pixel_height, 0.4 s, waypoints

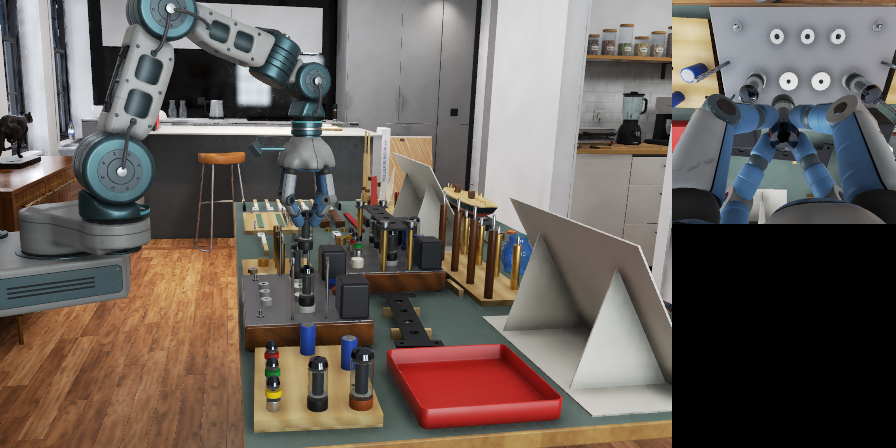R -54 241 1188, 0 100 -1, 58 0 81, 22, tips 0 -20 156, 20 0 157, 0 20 157, -21 0 157. Base. Camera 470, 0 21 98, 100 -2 0

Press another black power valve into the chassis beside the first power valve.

R303252153501500500485t500531480i455500463m500453460r546500463 B500500500
